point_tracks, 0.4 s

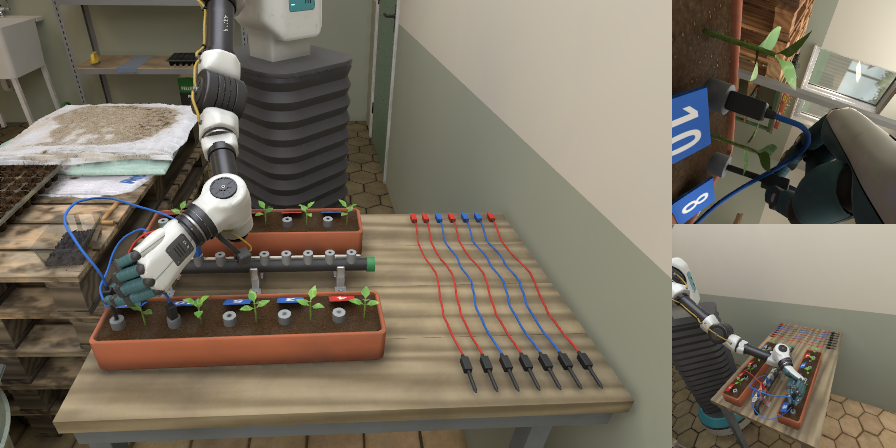R -337 104 682, -91 41 9, 14 50 -86, 1, tips 16 36 124, 17 59 125, 6 45 62, -10 43 56, -22 42 51. Base. Camera 586, 1 -85 -53
0: (182.4, 260.0, 0.671)
1: (115.0, 287.5, 0.690)
2: (111.1, 296.0, 0.673)
3: (0.016, 0.036, 0.124)
4: (0.017, 0.059, 0.125)
5: (0.006, 0.045, 0.062)
6: (-0.010, 0.043, 0.056)
7: (-0.022, 0.042, 0.051)
base: (0.000, 0.000, 0.000)

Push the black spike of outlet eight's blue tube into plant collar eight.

0: (181.7, 261.8, 0.682)
1: (116.5, 294.3, 0.699)
2: (113.7, 302.6, 0.682)
3: (0.017, 0.051, 0.119)
4: (0.019, 0.043, 0.119)
6: (-0.011, 0.043, 0.055)
7: (-0.021, 0.042, 0.050)
base: (0.000, 0.000, 0.001)
